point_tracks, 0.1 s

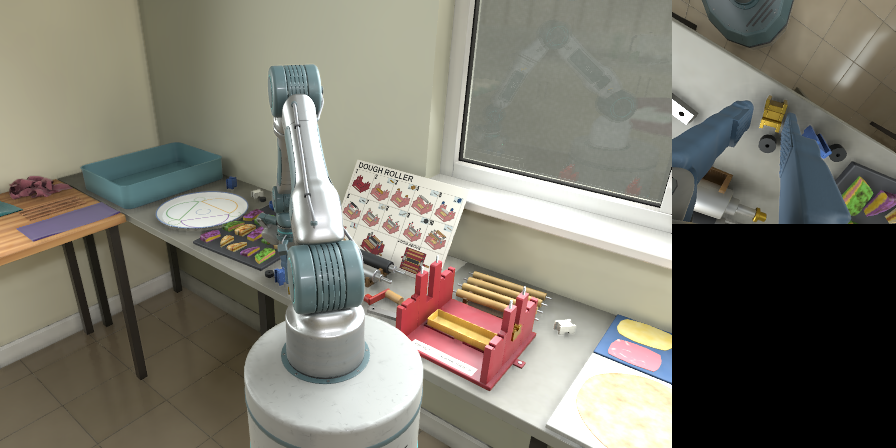R -129 156 1517, 0 91 43, -89 -19 41, 39. Base. Camera 838, 0 -90 -43
0: (288.5, 240.1, 1.466)
1: (299.1, 279.6, 1.505)
2: (281.5, 274.9, 1.529)
base: (0.000, 0.000, 0.000)

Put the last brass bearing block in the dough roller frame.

0: (288.2, 244.7, 1.470)
1: (298.9, 283.9, 1.510)
2: (281.4, 279.0, 1.534)
